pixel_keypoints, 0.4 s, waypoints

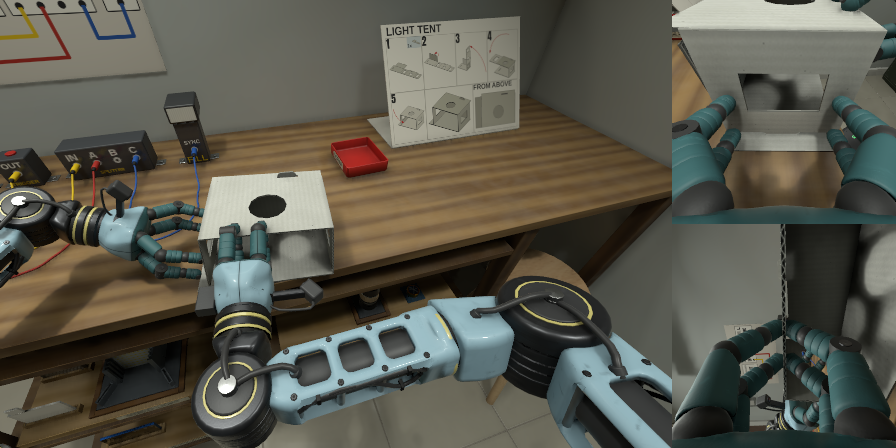R -125 13 434, -17 -68 72, -4 73 68, 0, tips 19 -6 130, 19 7 130, -19 7 130, -19 -6 130. L -232 30 512, 91 18 38, 16 68 -72, 87, tips 19 51 131, 19 -52 131, -19 -53 131, -19 53 131. Base. Head 13 43. Camera 426, 0 -72 -69

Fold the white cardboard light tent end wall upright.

R409624508411508506413523506t500519489i500468477m500469478r500529480 L285512513362564515371499506t500500500i500500500m500501500r500499500 B500500500
